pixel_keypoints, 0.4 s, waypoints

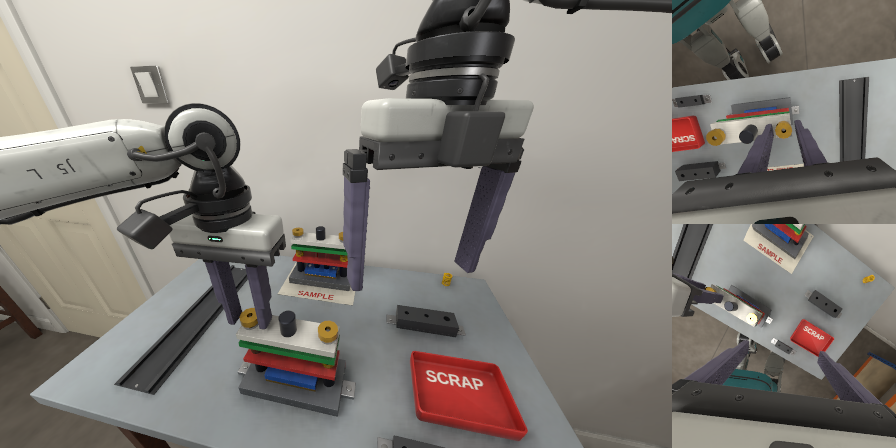R 89 49 255, 0 89 45, 98 -10 20, 128. L -134 142 347, 0 89 45, -99 -7 15, 40. Base. Camera 433, 0 -89 -45

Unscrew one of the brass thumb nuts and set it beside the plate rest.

R597401500 L398538500409631498418638502 B500500500
